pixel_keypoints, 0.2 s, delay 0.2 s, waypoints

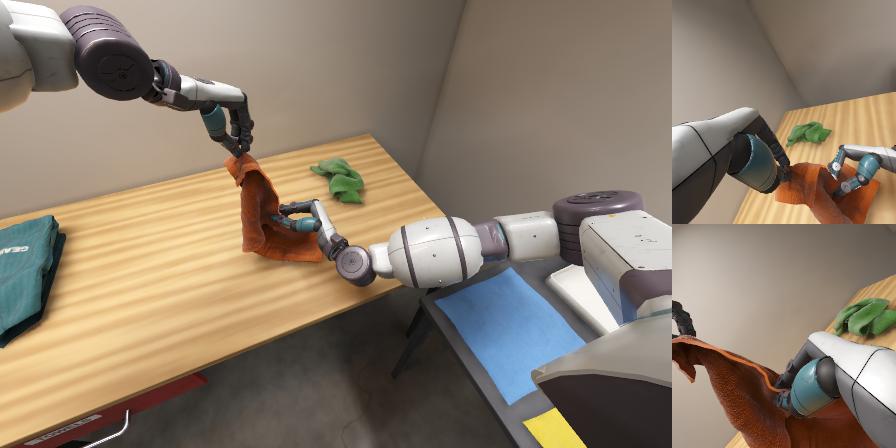R -149 -25 730, -98 -9 19, 18 -78 60, 0, tips 21 46 154, 31 63 155, 5 61 153. L -203 -161 584, 6 59 81, -49 72 -49, 0, tips 20 -50 153, 25 -70 154, 5 -54 151. Base. Head -20 49. Camera 1498, 0 -66 -75

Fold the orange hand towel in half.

R488474491441482469442469474t505541481i497472486m501492495 L367295468390384473396376474t507464483i504522490m502506496 B500500500 E501500
